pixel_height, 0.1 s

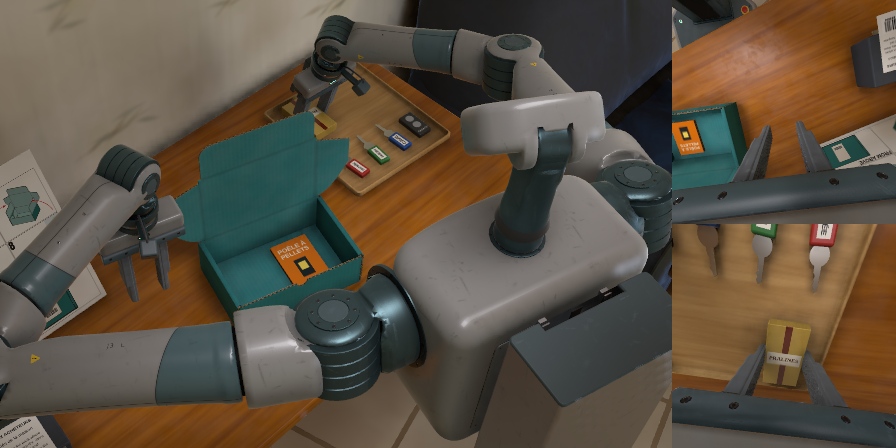R 10 1400 1461, -18 97 19, -74 0 -68, 57. L -241 1238 894, 0 100 0, -87 0 -50, 40. Base. Camera 1420, 4 77 64, 100 -5 0

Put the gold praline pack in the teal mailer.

R309114025500500500491 L147285182 B500500500
